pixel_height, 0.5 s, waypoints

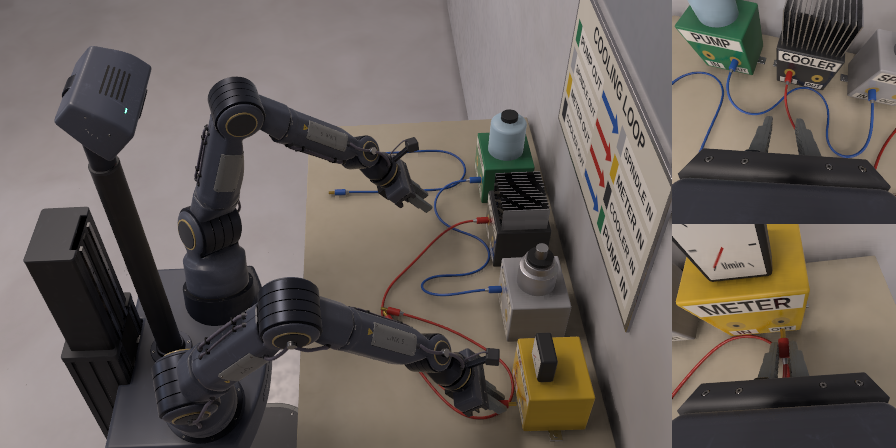R 228 1329 791, 63 77 -1, -1 0 -100, 14. L 122 1250 1270, 64 76 9, 14 0 -99, 32. Base. Camera 1386, -5 72 69, 100 6 0

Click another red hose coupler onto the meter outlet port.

R506400058500499500486 L423200136 B500500500
